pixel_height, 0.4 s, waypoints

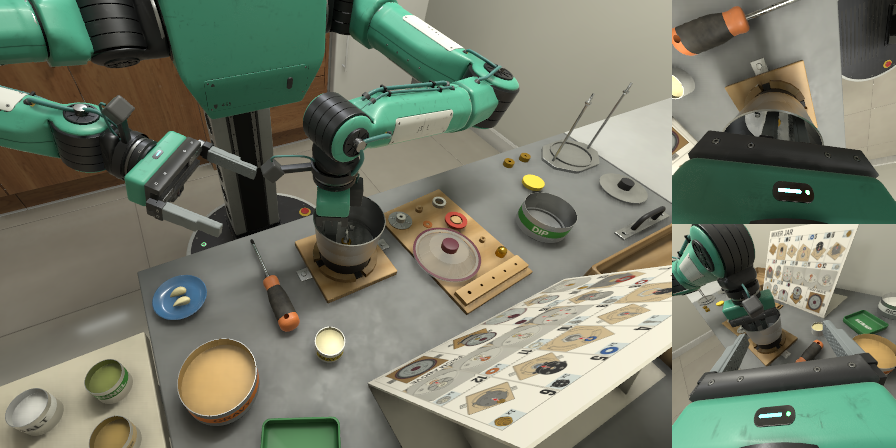R -126 368 381, 94 26 -23, -23 0 -97, 110. L 18 483 425, 0 100 1, 2 -1 100, 15. Base. Camera 550, 4 74 67, 100 -6 0

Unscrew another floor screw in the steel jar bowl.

R230195182500500500500 L330228074500582501500 B500500500
